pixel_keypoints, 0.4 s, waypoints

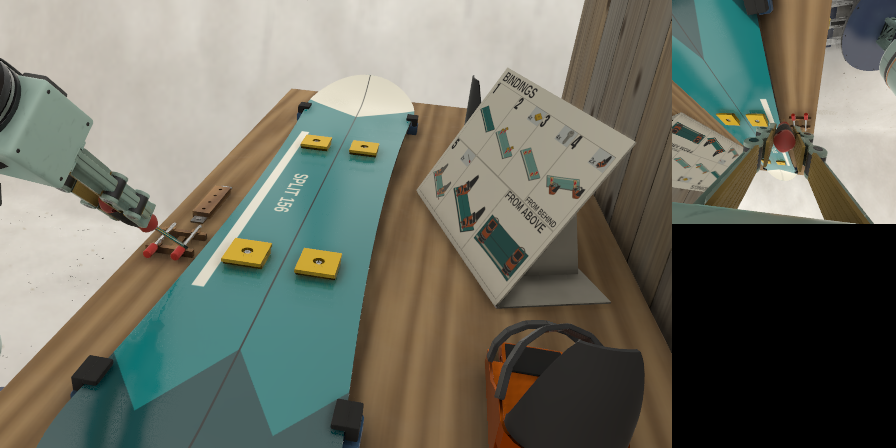R -270 -23 788, 25 36 90, -92 -21 34, 32. Base. Camera 483, 7 -89 -46

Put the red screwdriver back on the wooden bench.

R218464496294526497268513495 B500500500
